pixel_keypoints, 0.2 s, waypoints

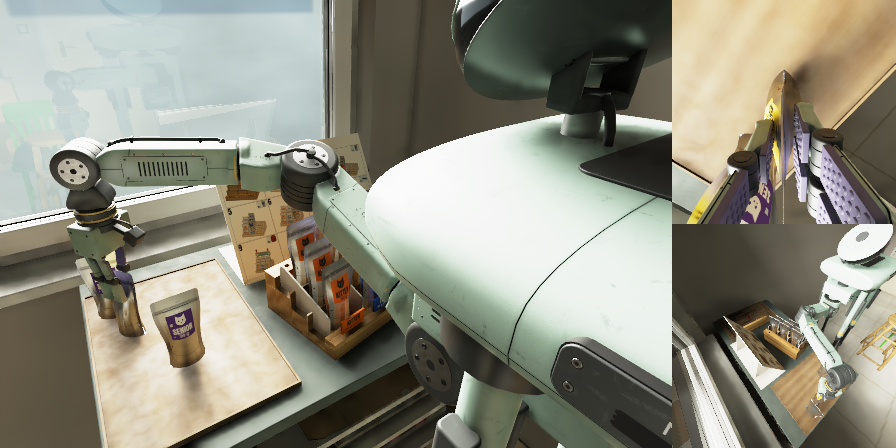R -406 120 770, -1 88 48, -33 45 -83, 14. Base. Camera 585, 0 -88 -48

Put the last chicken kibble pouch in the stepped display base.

R267510500290587496278600502 B500500500
